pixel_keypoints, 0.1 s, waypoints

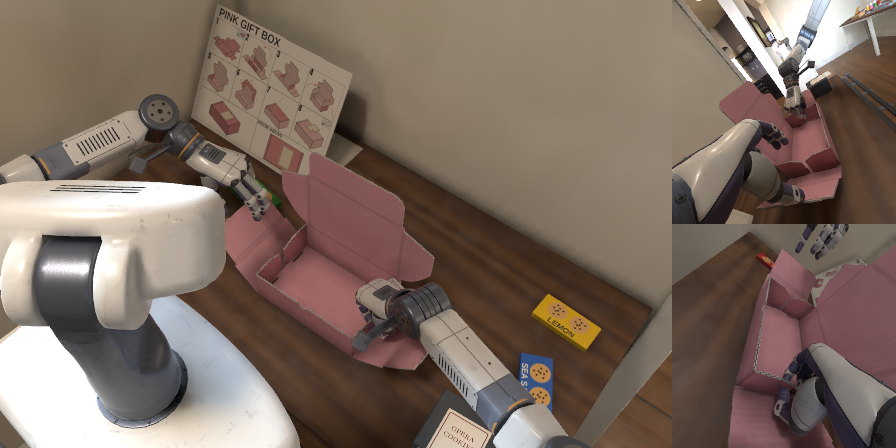R 68 185 1215, 2 60 80, -53 -67 51, 0, tips 16 36 106, 19 51 108, 6 45 63, -10 43 56, -22 42 51. L -177 -26 1228, 29 74 60, -87 -6 50, 67, tips 15 -5 126, 24 -87 126, 6 -88 125, -10 -40 66, -22 -39 59. Base. Camera 1866, -1 -61 -79

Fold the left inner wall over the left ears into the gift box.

R538599503540657501532642503t505510496i501492494m500500500r500500500l500500500 L369389509381463505409467514t500493498i500516500m500516500r500501500l501500500 B500500500
